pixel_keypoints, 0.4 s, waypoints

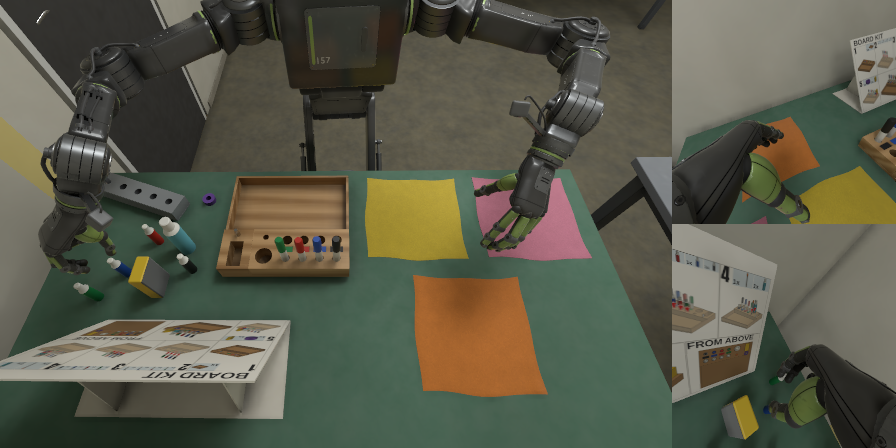R -462 66 638, 1 52 86, -81 51 -30, 35, tips 15 22 125, 24 72 125, 6 72 125, -10 40 66, -21 39 59. L 290 -14 649, -44 43 79, 8 -85 51, 96, tips 15 12 123, 21 -106 124, 4 -106 125, -13 -107 122, -28 -104 102. Base. Camera 760, -2 -51 -86

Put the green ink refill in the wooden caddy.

R165518513232556506205570516t500500500i500500500m500500500r500500500l500500500 L702439500 B500500500
